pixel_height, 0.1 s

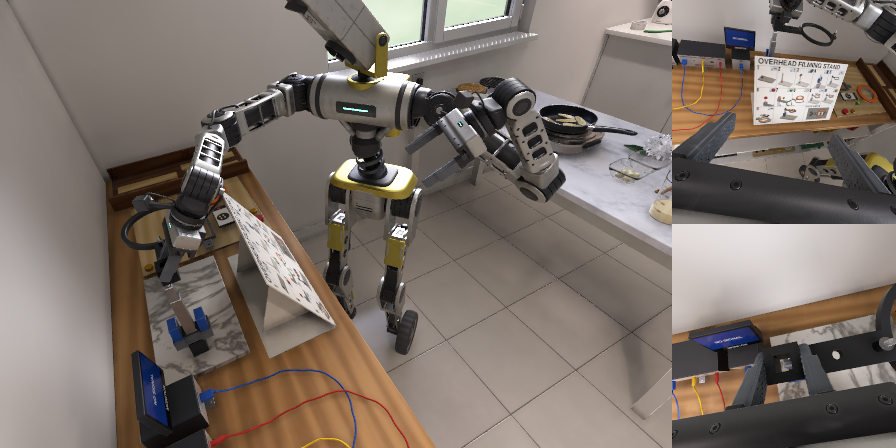R -389 543 531, -53 80 -28, -47 0 89, 36. L 154 403 674, -80 59 -6, -14 -8 99, 110. Base. Camera 849, -3 64 77, 100 5 0

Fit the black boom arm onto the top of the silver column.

R160273298501500501490 L419163446 B500500500
